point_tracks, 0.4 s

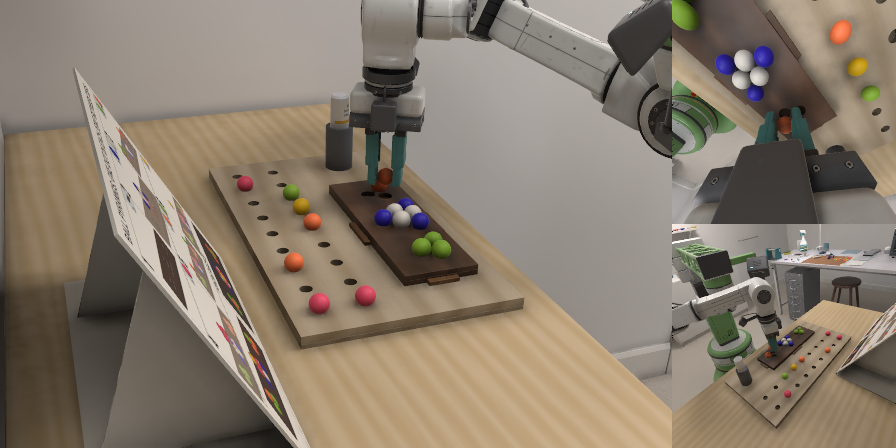R 68 -69 1200, -1 90 44, -98 -9 17, 23. Camera 532, 1 -90 -44
0: (387.3, 89.3, 1.147)
1: (399.6, 174.6, 1.196)
2: (368.9, 172.0, 1.204)

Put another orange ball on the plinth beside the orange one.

0: (386.5, 104.7, 1.154)
1: (397.7, 188.7, 1.204)
2: (369.3, 186.3, 1.210)
